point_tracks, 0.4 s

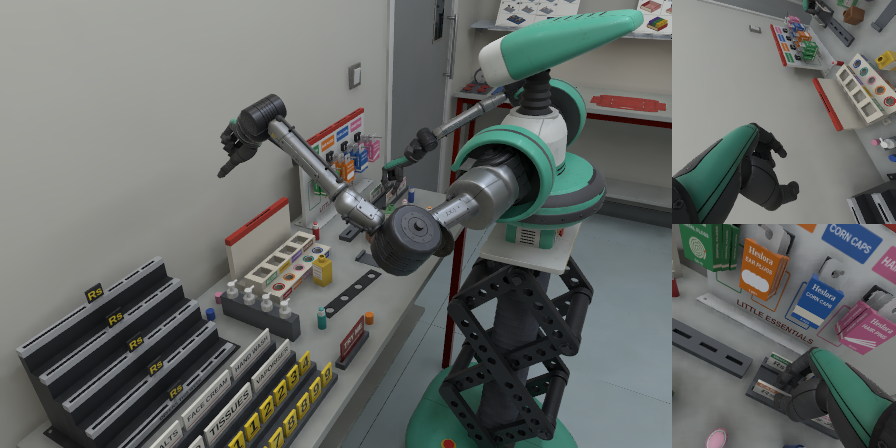R 194 -118 1762, -6 94 35, -85 -23 47, 0, tips 15 38 124, 24 52 126, 6 53 125, -10 40 59, -21 40 53. L -229 -120 1056, -66 59 46, -15 50 -85, 24, tips 15 -20 124, 15 -74 126, 6 -43 74, -10 -40 66, -21 -39 59. Base. Camera 1675, -3 -86 -51
0: (393.3, 156.3, 1.721)
1: (392.5, 190.2, 1.758)
2: (387.4, 189.1, 1.767)
3: (0.015, 0.038, 0.124)
4: (0.024, 0.052, 0.126)
5: (0.006, 0.053, 0.125)
6: (-0.010, 0.040, 0.059)
7: (-0.021, 0.040, 0.053)
10: (260.6, 128.0, 1.001)
11: (223.3, 170.6, 1.038)
12: (230.3, 162.2, 1.075)
13: (0.015, -0.020, 0.124)
14: (0.015, -0.074, 0.126)
15: (0.006, -0.043, 0.074)
16: (-0.010, -0.040, 0.066)
17: (-0.021, -0.039, 0.059)
base: (0.000, 0.000, 0.000)

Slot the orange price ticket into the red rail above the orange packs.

0: (394.4, 141.0, 1.686)
1: (393.0, 175.8, 1.725)
2: (387.8, 174.7, 1.734)
3: (0.017, 0.050, 0.120)
4: (0.022, 0.046, 0.123)
5: (0.005, 0.046, 0.122)
6: (-0.011, 0.042, 0.056)
7: (-0.021, 0.041, 0.052)
10: (260.7, 127.8, 1.000)
11: (223.4, 170.4, 1.037)
12: (230.4, 162.0, 1.075)
14: (0.015, -0.074, 0.125)
15: (0.006, -0.044, 0.074)
